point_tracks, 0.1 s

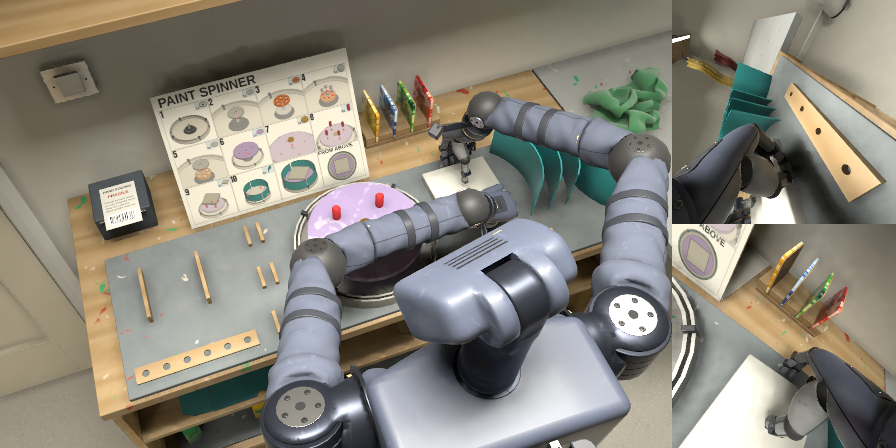R 272 -124 1493, 13 78 61, -31 -56 77, 62, tips 15 8 124, 24 85 125, 7 85 125, -10 40 66, -21 39 59. L 324 -9 1426, -12 19 97, -94 29 -17, 0, tips 15 -39 123, 17 -51 125, 6 -43 68, -10 -41 60, -21 -40 54. Base. Camera 1199, -3 -58 -82
0: (454.9, 121.2, 1.419)
1: (464.3, 176.9, 1.461)
2: (447.8, 159.0, 1.525)
3: (0.015, 0.008, 0.124)
4: (0.024, 0.085, 0.125)
5: (0.007, 0.085, 0.125)
6: (-0.010, 0.040, 0.066)
7: (-0.021, 0.039, 0.059)
10: (506.7, 207.3, 1.309)
11: (481.6, 220.4, 1.424)
12: (490.0, 217.7, 1.428)
13: (0.015, -0.039, 0.123)
14: (0.017, -0.051, 0.125)
15: (0.006, -0.043, 0.068)
16: (-0.010, -0.041, 0.060)
17: (-0.021, -0.040, 0.054)
base: (0.000, 0.000, 0.000)

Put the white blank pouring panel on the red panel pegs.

0: (455.7, 123.5, 1.419)
1: (465.1, 179.2, 1.462)
2: (448.6, 161.1, 1.525)
5: (0.006, 0.085, 0.125)
10: (505.5, 206.8, 1.314)
11: (480.5, 219.9, 1.429)
12: (489.0, 217.2, 1.432)
13: (0.015, -0.042, 0.123)
14: (0.018, -0.048, 0.124)
16: (-0.010, -0.041, 0.059)
17: (-0.020, -0.040, 0.055)
